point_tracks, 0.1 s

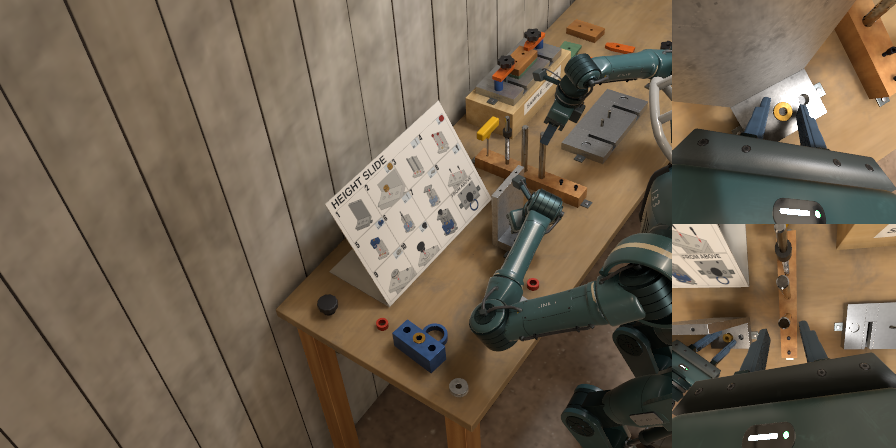R 513 -219 1968, -14 56 82, 47 -69 55, 42. L 457 4 1970, 3 21 98, 97 -23 2, 37. Base. Camera 1531, -15 -68 -72
0: (566.6, 97.8, 1.870)
1: (543.9, 140.0, 1.951)
2: (552.3, 124.1, 1.985)
10: (535.0, 214.0, 1.853)
11: (536.0, 222.0, 1.971)
12: (513.0, 227.5, 1.969)
base: (0.000, 0.000, 0.000)

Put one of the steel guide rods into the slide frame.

0: (563.1, 104.5, 1.893)
1: (541.4, 144.4, 1.977)
2: (548.1, 131.7, 2.004)
